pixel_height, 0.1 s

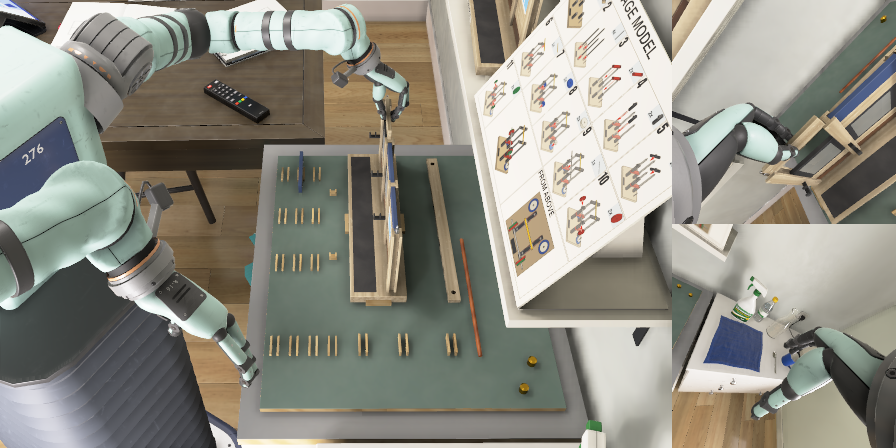R -130 653 389, 0 100 0, 85 0 -53, 81, tips 13 -10 103, 18 89 104, 3 90 105. L 102 901 1056, -2 100 -3, -100 -2 2, 3, tips 13 -32 105, 19 -47 105, 3 -47 106. Base. Camera 1106, 0 76 65, 100 0 0

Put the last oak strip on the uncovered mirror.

R210349454 L388117198504500499497t500484494i498508497m501507497 B500500500
